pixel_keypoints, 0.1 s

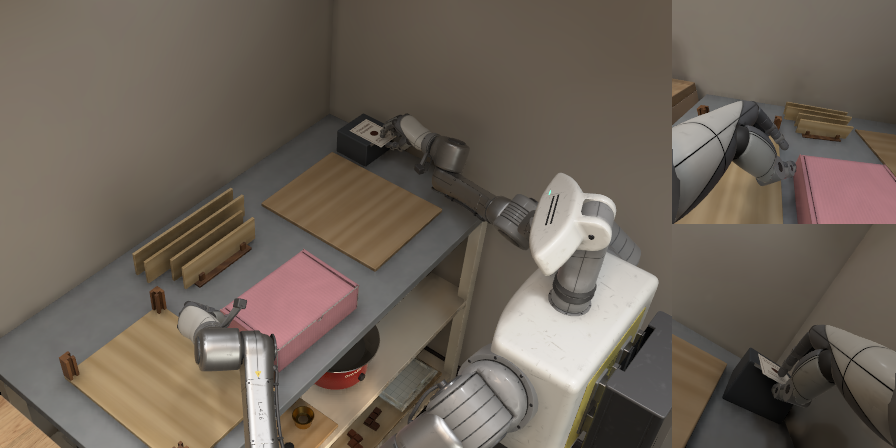R 140 -237 2386, -50 16 85, -45 -89 -10, 5, tips 16 34 134, 18 63 136, 7 47 80, -11 44 72. L -243 187 1766, 30 6 95, 89 33 -30, 10, tips 16 -32 134, 17 -70 136, 7 -47 80, -11 -43 71. Base. Camera 1501, 4 -74 -67

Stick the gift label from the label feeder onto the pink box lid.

R574355500550376500548368500t501505500i500495500m500500500r500500500 L355637500389638499375629500t500500500i500500500m500500500r500500500 B500500500
